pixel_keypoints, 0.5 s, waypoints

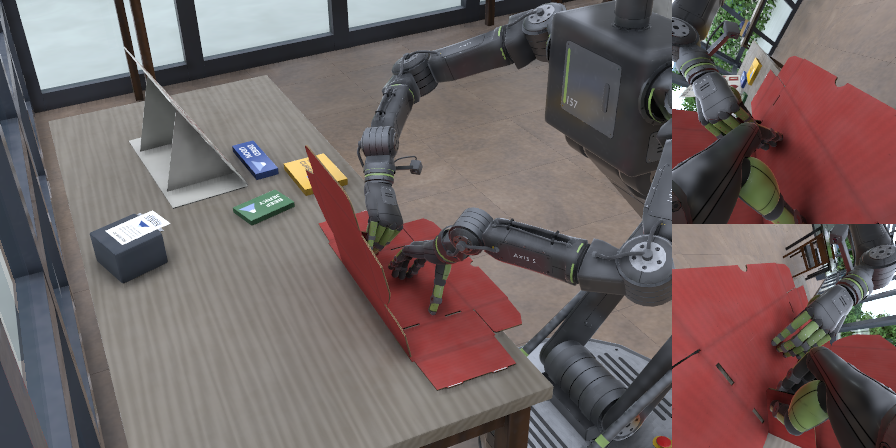R 74 55 1651, -39 86 33, 46 49 -74, 0, tips 17 28 123, 20 43 123, 5 39 121, -12 47 122, -28 88 110. L 164 129 1570, -24 86 44, 36 50 -79, 96, tips 10 14 121, 21 -108 123, 4 -106 125, -13 -107 122, -28 -104 102. Base. Camera 975, -7 -84 -54

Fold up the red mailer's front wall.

R558474506533546506538554506t499523493i497474482m501498499r500501500l500501500 L602530504597634507572586503t513494502i500500499m501503501 B500500500
